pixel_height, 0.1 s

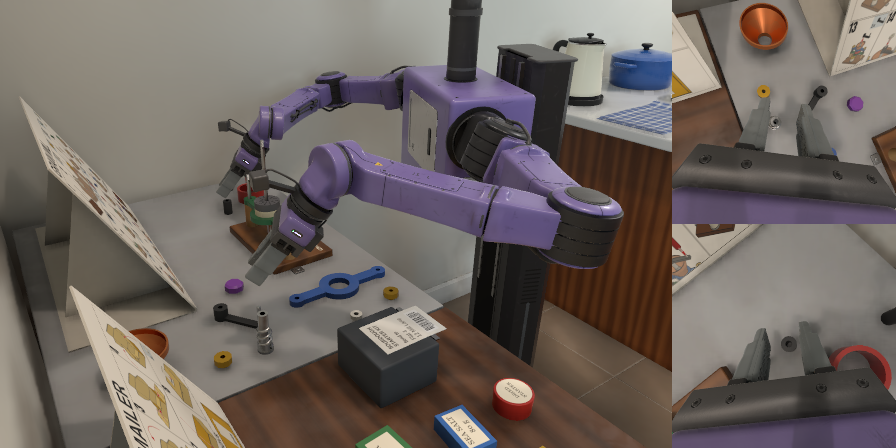R -292 541 1324, -62 79 -2, -4 0 100, 37. L -133 455 774, -63 78 -2, -4 0 100, 34. Base. Camera 613, -1 44 90, 100 2 0

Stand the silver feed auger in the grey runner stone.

R224187072 L259290117500499499500 B500500500
